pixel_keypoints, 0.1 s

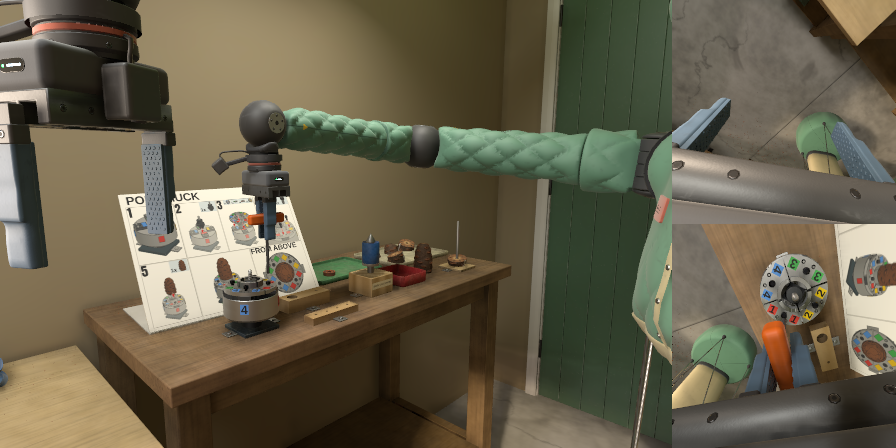R -135 17 889, 1 99 15, -59 -12 80, 15. L -168 5 331, 1 99 16, 30 -15 94, 110. Base. Camera 350, -1 -99 -16

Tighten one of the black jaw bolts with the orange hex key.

R428429502433521508428520495 L254253500
